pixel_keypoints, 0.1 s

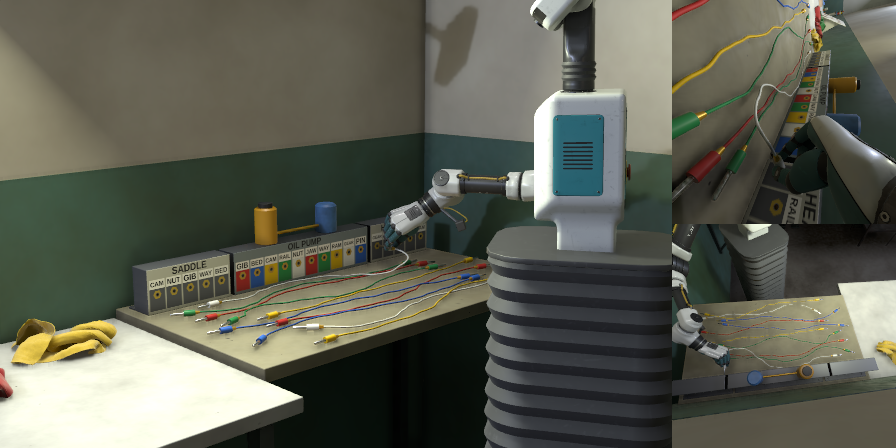R 151 60 2565, -44 64 63, -74 14 -66, 2, tips 15 35 124, 15 60 126, 7 44 66, -10 42 59, -22 41 54. Base. Camera 1442, -1 -98 -20

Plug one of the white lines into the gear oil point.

R574489501554530500551531502t501507498i501493498m500500500r500501500l500500500 B500500500
